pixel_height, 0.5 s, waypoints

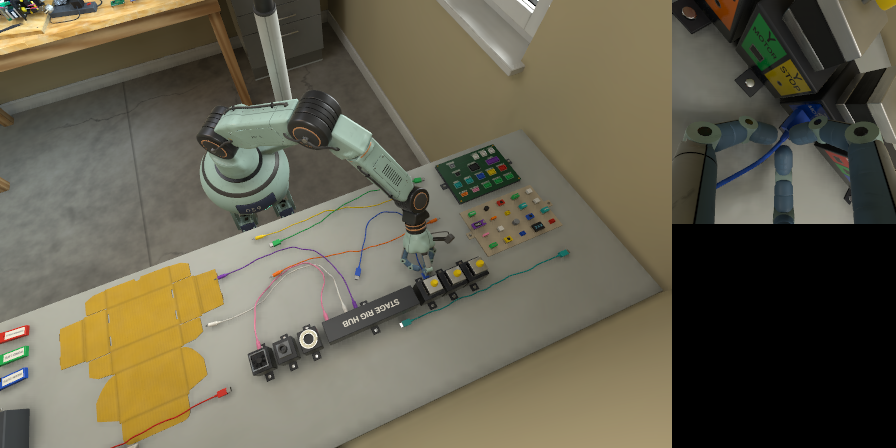R 231 986 315, 22 78 -59, -74 -26 -62, 14, tips 0 -16 132, 13 7 132, -14 7 132. Base. Camera 1019, -4 90 44, 100 4 0

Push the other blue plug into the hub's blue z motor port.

R414262060500507501511t500495500i505503500m496503500 B500500500
